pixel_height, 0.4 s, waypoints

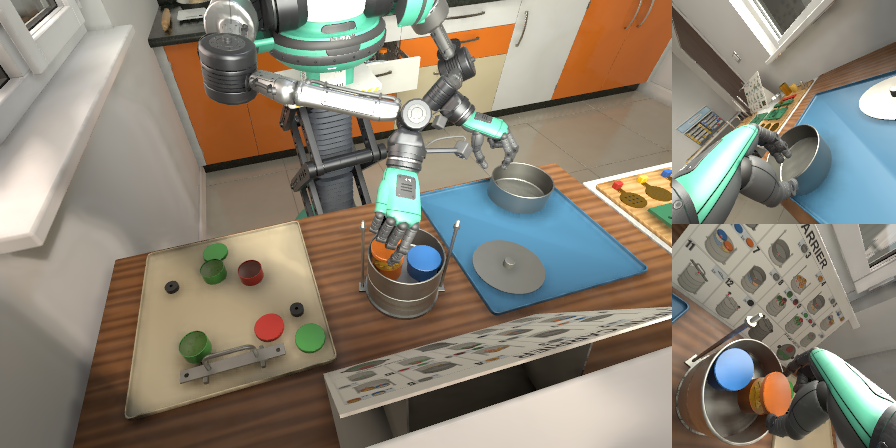R 74 485 433, -29 96 -3, 3 -3 -100, 40, tips 15 10 124, 15 85 125, 7 44 71, -10 41 64, -21 39 58. L 371 534 735, 31 94 -15, -85 34 40, 29, tips 15 -25 125, 23 -69 126, 7 -69 125, -10 -40 66, -22 -39 59. Base. Camera 624, -3 70 71, 100 5 0

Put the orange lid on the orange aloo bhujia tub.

R387248126500503500498t500501500i500498500m500500501r500500500l500500500 L491169070500500500499t500500500i500500500m500500500r500500500l501500499 B500500500
